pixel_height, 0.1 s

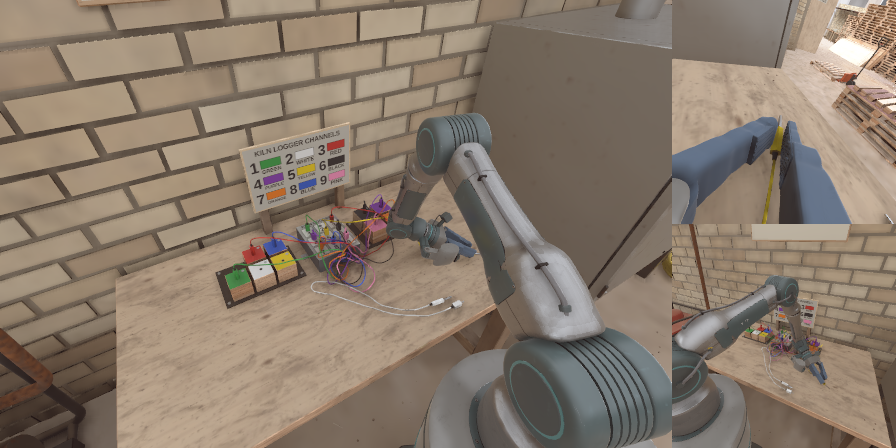R 394 708 699, 90 43 -8, -8 -2 -100, 10. Base. Camera 760, -2 64 77, 100 3 0

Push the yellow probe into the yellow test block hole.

R453247074518502513490 B500500500
